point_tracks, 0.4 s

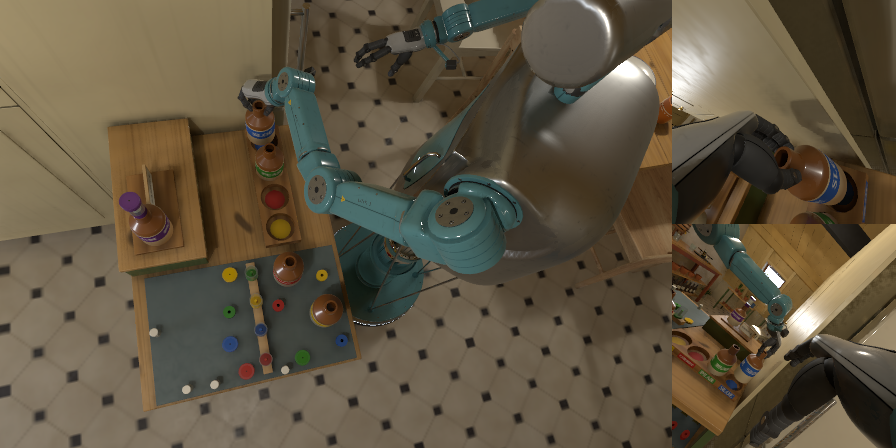R 105 -411 1085, -59 34 73, -78 0 -63, 96, tips 15 -12 123, 21 106 124, 4 106 125. L -207 -312 1115, -15 29 94, 90 43 1, 25, tips 15 -26 124, 24 -65 126, 7 -66 125. Base. Camera 1194, 15 -30 -94
0: (408.0, 35.8, 0.998)
1: (390.4, 71.7, 1.122)
2: (358.7, 61.1, 1.049)
3: (0.015, -0.012, 0.123)
4: (0.021, 0.106, 0.124)
5: (0.004, 0.106, 0.125)
10: (256.7, 79.7, 1.002)
11: (265.6, 110.9, 1.115)
12: (250.6, 103.7, 1.115)
13: (0.015, -0.026, 0.124)
14: (0.024, -0.065, 0.126)
15: (0.007, -0.066, 0.125)
base: (0.000, 0.000, 0.000)

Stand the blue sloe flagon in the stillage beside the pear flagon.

0: (408.3, 35.8, 0.998)
1: (390.6, 71.8, 1.122)
2: (358.9, 61.1, 1.049)
10: (260.5, 81.0, 1.004)
11: (266.5, 110.8, 1.117)
12: (256.6, 106.1, 1.117)
13: (0.018, -0.054, 0.114)
14: (0.022, -0.051, 0.121)
15: (0.006, -0.052, 0.120)
